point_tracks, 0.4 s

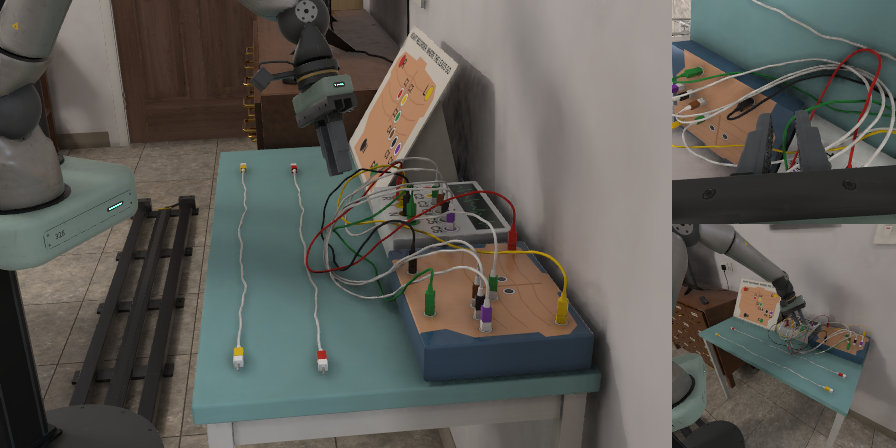R 5 -86 1186, 24 97 -2, -45 13 89, 19. Base. Camera 567, -3 -92 -39
0: (318.9, 85.6, 1.189)
1: (344.2, 162.0, 1.169)
2: (332.3, 167.2, 1.203)
base: (0.000, 0.000, 0.000)

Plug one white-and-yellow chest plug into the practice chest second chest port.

0: (275.3, 111.8, 1.126)
1: (295.5, 192.5, 1.095)
2: (273.0, 198.4, 1.115)
